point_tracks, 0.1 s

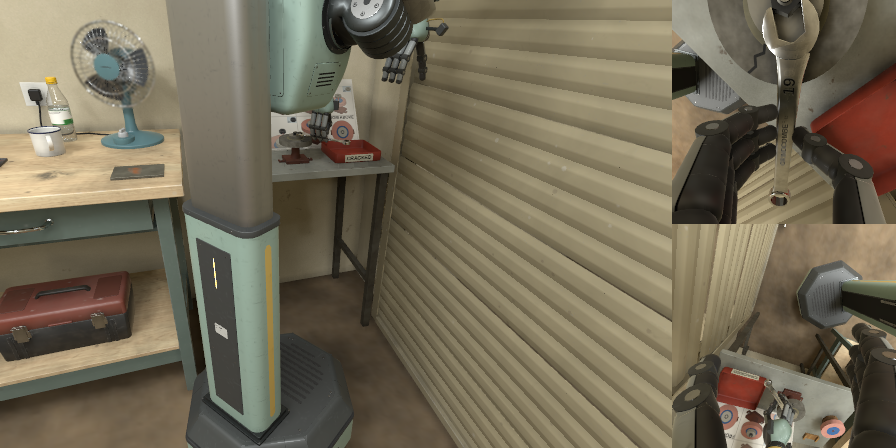R 197 -405 1033, -7 89 45, -69 29 -67, 126, tips 0 -75 145, 23 74 147, 0 74 147, -23 74 147. L -50 -323 1392, -8 90 43, 41 -36 84, 13, tips 0 17 144, 23 -14 146, 0 -14 146, -23 -13 146. Base. Camera 1326, 6 -88 -46
0: (414.2, 24.9, 0.978)
1: (421.4, 73.7, 1.082)
2: (391.4, 75.3, 0.984)
3: (0.000, -0.075, 0.145)
4: (0.023, 0.074, 0.147)
5: (0.000, 0.074, 0.147)
6: (-0.023, 0.074, 0.147)
10: (323.8, 101.3, 1.340)
11: (323.5, 134.4, 1.406)
12: (319.5, 136.0, 1.378)
13: (0.000, 0.017, 0.144)
14: (0.023, -0.014, 0.146)
15: (0.000, -0.014, 0.146)
16: (-0.023, -0.013, 0.146)
base: (0.000, 0.000, 0.000)

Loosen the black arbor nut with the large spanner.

0: (414.3, 24.9, 0.978)
1: (421.5, 73.7, 1.081)
2: (391.5, 75.3, 0.984)
10: (322.8, 101.2, 1.341)
11: (321.7, 134.6, 1.401)
12: (319.3, 135.5, 1.384)
13: (0.000, -0.001, 0.137)
14: (0.023, -0.004, 0.142)
15: (0.000, -0.005, 0.143)
16: (-0.023, -0.002, 0.141)
base: (0.000, 0.000, 0.001)
